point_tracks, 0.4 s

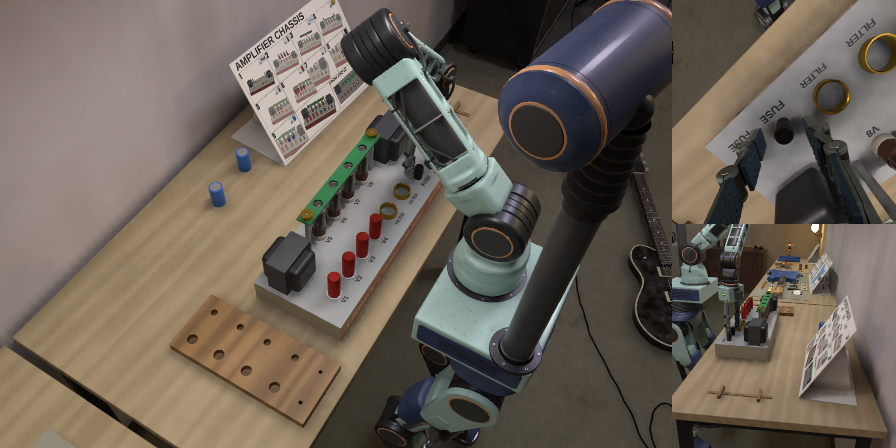R 201 -142 1519, -1 61 79, -85 41 -33, 49. Base. Camera 2040, 0 -62 -79
0: (424.7, 127.5, 1.424)
1: (429.9, 158.7, 1.530)
2: (406.9, 169.4, 1.508)
base: (0.000, 0.000, 0.000)

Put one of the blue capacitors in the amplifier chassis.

0: (416.2, 112.2, 1.373)
1: (421.3, 144.8, 1.481)
2: (399.1, 157.3, 1.455)
